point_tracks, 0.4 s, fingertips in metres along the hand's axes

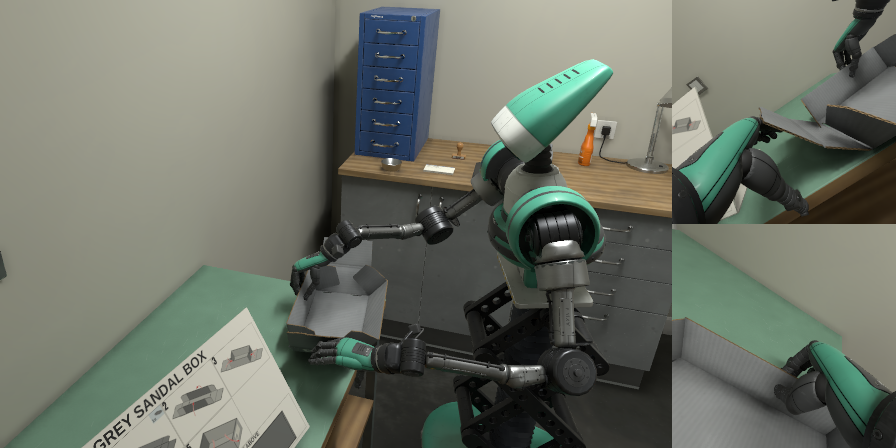R -95 203 1597, -14 97 22, -99 -15 7, 0, tips 16 39 123, 22 51 125, 5 50 124, -13 49 122, -28 51 110. L 4 338 1318, -41 66 63, 80 59 -9, 96, tips 15 12 123, 22 -109 123, 4 -107 125, -12 -106 122, -28 -104 102. Base. Camera 926, 2 -90 -43
0: (306.9, 254.3, 1.571)
1: (305.1, 295.2, 1.597)
2: (298.2, 294.1, 1.598)
3 thumb: (0.016, 0.039, 0.123)
4 index: (0.022, 0.051, 0.125)
5 middle: (0.005, 0.050, 0.124)
6 ring: (-0.013, 0.049, 0.122)
7 little: (-0.028, 0.051, 0.110)
10: (359.0, 340.4, 1.242)
11: (356.6, 382.6, 1.313)
12: (316.8, 352.3, 1.323)
13 thumb: (0.015, 0.012, 0.123)
14 index: (0.022, -0.109, 0.123)
15 middle: (0.004, -0.107, 0.125)
16 ring: (-0.012, -0.106, 0.122)
17 little: (-0.028, -0.104, 0.102)
base: (0.000, 0.000, 0.000)

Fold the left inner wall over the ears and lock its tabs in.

0: (307.2, 258.4, 1.575)
1: (305.7, 299.1, 1.601)
2: (298.8, 298.0, 1.603)
3 thumb: (0.019, 0.068, 0.108)
4 index: (0.019, 0.032, 0.116)
5 middle: (0.005, 0.042, 0.120)
6 ring: (-0.012, 0.044, 0.120)
7 little: (-0.027, 0.048, 0.109)
10: (375.4, 332.5, 1.263)
11: (379.5, 374.1, 1.333)
12: (334.3, 355.4, 1.332)
14 index: (0.021, -0.105, 0.124)
15 middle: (0.004, -0.106, 0.125)
17 little: (-0.028, -0.105, 0.102)
